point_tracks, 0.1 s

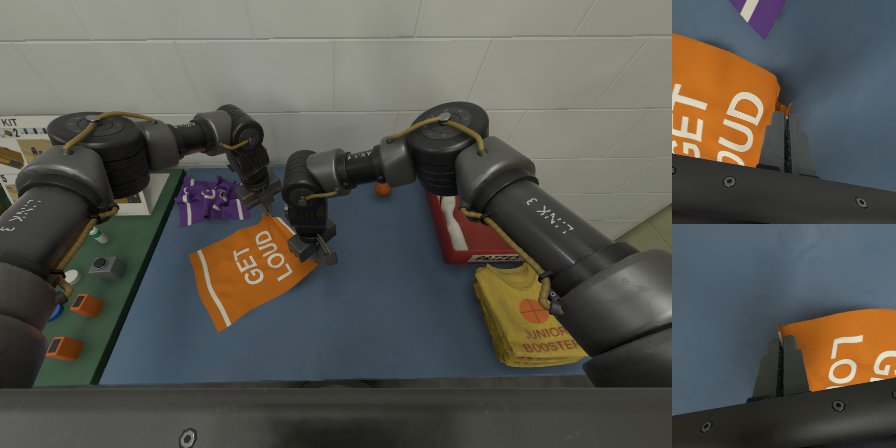R -55 84 717, 0 55 84, -72 58 -38, 3. L -203 -38 805, 0 54 84, 78 -53 35, 3. Base. Head 0 54. Camera 1510, 0 -58 -81
0: (310.9, 231.2, 0.617)
1: (317.4, 252.4, 0.722)
2: (310.9, 257.8, 0.713)
10: (256.3, 182.6, 0.704)
11: (269.3, 208.0, 0.809)
12: (262.6, 212.0, 0.801)
base: (0.000, 0.000, 0.000)
head: (-0.001, 0.949)

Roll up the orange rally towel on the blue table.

0: (316.9, 220.8, 0.600)
1: (322.3, 242.7, 0.706)
2: (316.7, 248.7, 0.697)
10: (251.3, 177.8, 0.676)
11: (265.1, 203.6, 0.782)
12: (259.2, 208.1, 0.774)
